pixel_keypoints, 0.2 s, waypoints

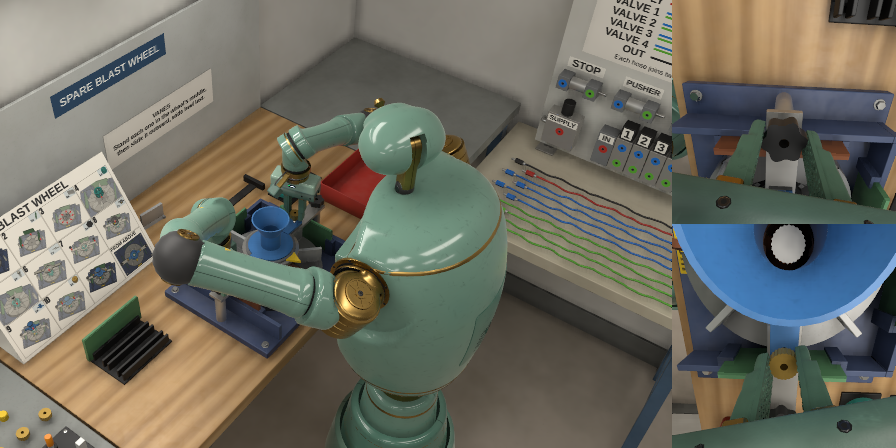R -101 -26 1933, -5 73 69, -94 -26 21, 23. L -261 135 1765, -5 72 69, -71 -51 48, 36. Base. Camera 1438, 5 -73 -69

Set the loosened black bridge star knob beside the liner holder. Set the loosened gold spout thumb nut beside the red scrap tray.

R460418495463476497456472494 L379527493379579489384588498
